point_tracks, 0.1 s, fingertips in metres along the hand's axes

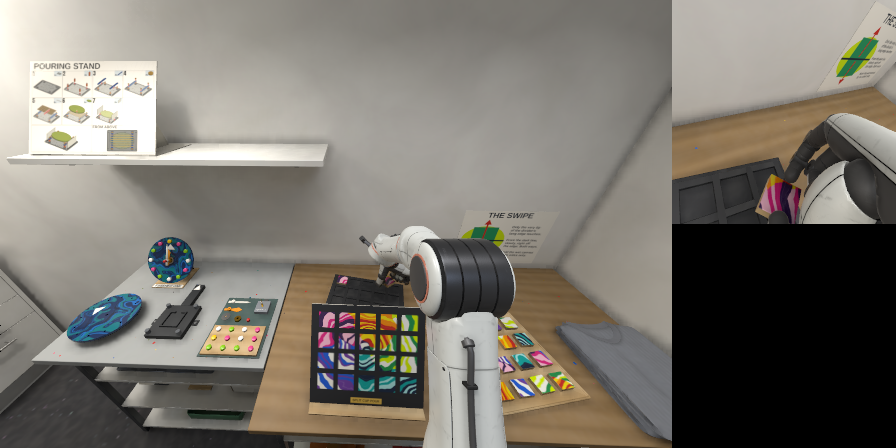R 218 241 940, -14 79 60, 83 -23 50, 22, tips 24 36 155, 24 97 157, 9 63 90, -15 61 80, -31 60 73. Base. Camera 792, 0 -87 -50
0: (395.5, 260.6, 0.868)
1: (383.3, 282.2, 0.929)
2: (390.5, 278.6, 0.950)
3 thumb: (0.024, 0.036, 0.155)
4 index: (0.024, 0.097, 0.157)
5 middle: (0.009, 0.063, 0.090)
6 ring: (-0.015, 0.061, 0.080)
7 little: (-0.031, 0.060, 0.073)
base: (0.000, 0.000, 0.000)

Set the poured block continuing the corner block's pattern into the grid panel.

0: (381.1, 260.9, 0.900)
1: (371.6, 279.6, 0.972)
2: (377.2, 278.6, 0.980)
3 thumb: (0.025, 0.046, 0.152)
4 index: (0.026, 0.087, 0.153)
5 middle: (0.009, 0.063, 0.091)
6 ring: (-0.014, 0.060, 0.080)
7 little: (-0.031, 0.059, 0.073)
